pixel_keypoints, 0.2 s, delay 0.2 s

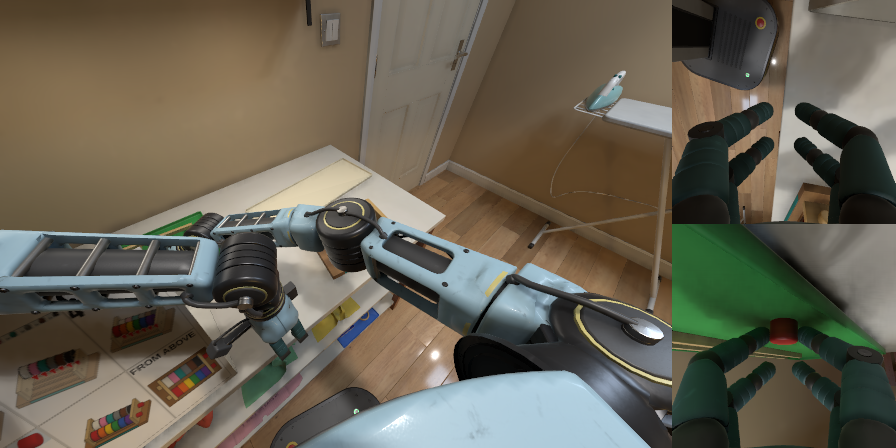R -433 110 574, -77 41 50, -5 73 -68, 21, tips 18 -19 131, 19 19 131, -19 15 130, -19 -16 130. L -103 203 423, 0 68 74, -70 -53 48, 18, tips 19 17 130, 19 -17 131, -19 -17 131, -19 18 131. Base. Camera 1311, 0 -68 -74

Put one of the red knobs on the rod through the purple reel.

R348524454331545452325558469t500507498i500490497m500493498r500507498 L438600536445631526455650533t500499500i500500500m500500500r500500500 B500500500
